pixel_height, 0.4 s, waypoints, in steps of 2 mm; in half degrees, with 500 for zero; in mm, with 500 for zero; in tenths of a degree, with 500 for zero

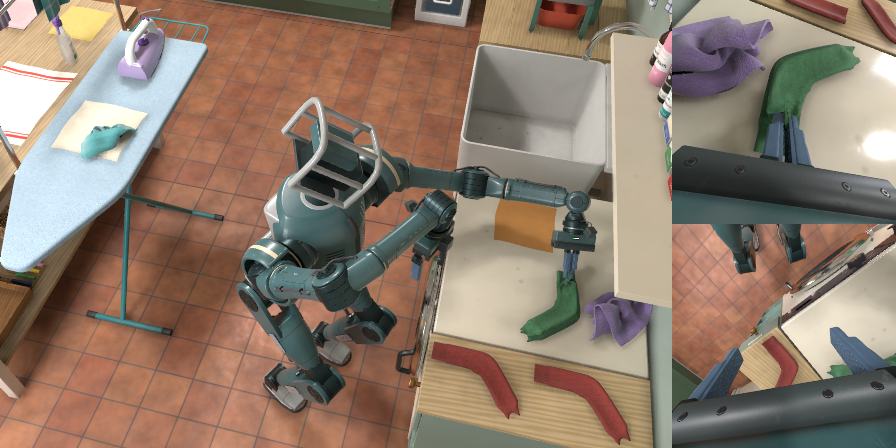R 240 1353 942, 0 100 0, 61 0 79, 110. L 672 1568 1042, -9 69 -72, -99 -1 12, 5. Base. Camera 2458, 0 79 61, 100 0 0

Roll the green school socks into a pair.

R428259552 L568273445499500500540 B500500500
